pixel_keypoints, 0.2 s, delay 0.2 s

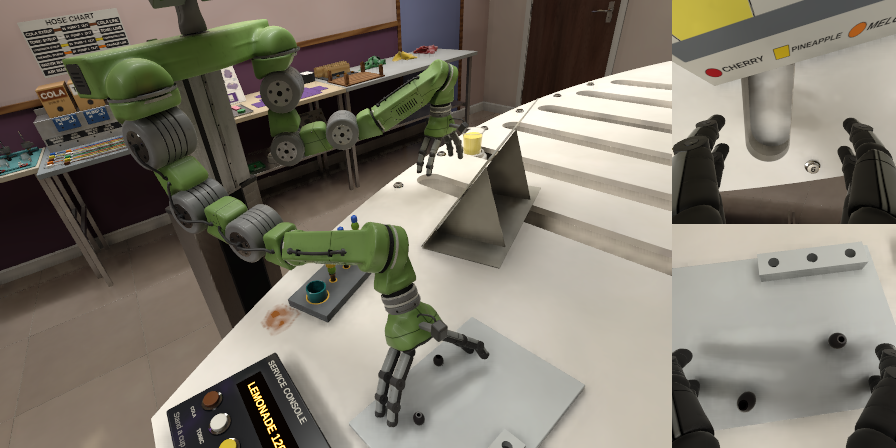R 166 272 632, 37 92 8, -85 37 -38, 126, tips 18 -98 129, 18 99 131, -18 99 130, -18 -101 130. L 323 -192 1182, 14 84 52, -78 42 -47, 126, tips 18 74 147, 18 -74 147, -18 -74 147, -18 74 147. Base. Camera 595, -14 -84 -52

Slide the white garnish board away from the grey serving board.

R599683446658751443588826445t500500500i500500500m500494503r500508505 L604350499587419499617394499 B500500500
